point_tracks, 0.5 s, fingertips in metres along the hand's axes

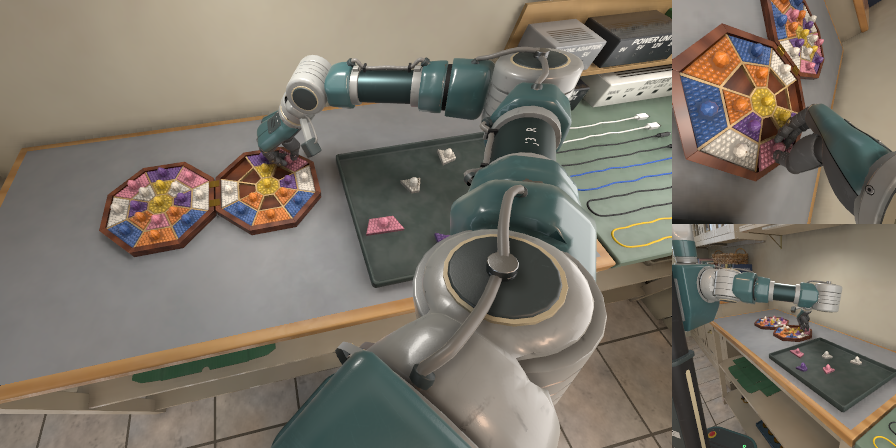R -115 -154 699, 14 24 96, -98 18 10, 8, tips 14 33 124, 23 56 125, 6 55 126, -10 42 56, -22 42 51. Base. Head -46 57. Camera 1344, 0 -54 -84
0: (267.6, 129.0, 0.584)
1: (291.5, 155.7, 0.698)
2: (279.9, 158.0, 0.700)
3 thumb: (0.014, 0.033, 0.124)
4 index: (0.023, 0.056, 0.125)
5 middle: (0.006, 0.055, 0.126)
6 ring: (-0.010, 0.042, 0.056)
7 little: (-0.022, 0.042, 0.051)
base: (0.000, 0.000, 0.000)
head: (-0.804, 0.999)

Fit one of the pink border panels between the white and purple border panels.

0: (281.4, 116.2, 0.603)
1: (292.2, 156.5, 0.708)
2: (283.7, 157.2, 0.707)
3 thumb: (0.016, 0.050, 0.119)
4 index: (0.022, 0.047, 0.122)
5 middle: (0.005, 0.048, 0.122)
7 little: (-0.021, 0.041, 0.051)
head: (-0.803, 0.998)
